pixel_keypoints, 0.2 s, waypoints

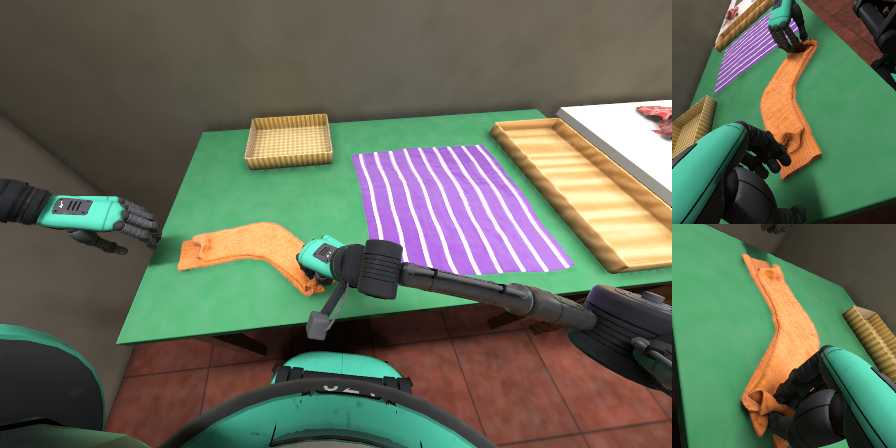R -42 112 481, -5 53 84, -77 -56 31, 5, tips 15 34 125, 21 54 126, 4 55 125, -12 57 122, -27 58 109. L -410 45 460, 4 57 82, -96 24 -12, 43, tips 15 -18 124, 21 -76 125, 4 -76 125, -13 -76 122, -27 -79 109. Base. Head 5 47. Camera 474, -1 -58 -82

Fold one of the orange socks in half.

R478541511483581510476573506t500506500i501493499m500495500r500495500l500495500 L244478500286536501316526500i500500500m500501500r500500500l500500500 B500500500 E501499
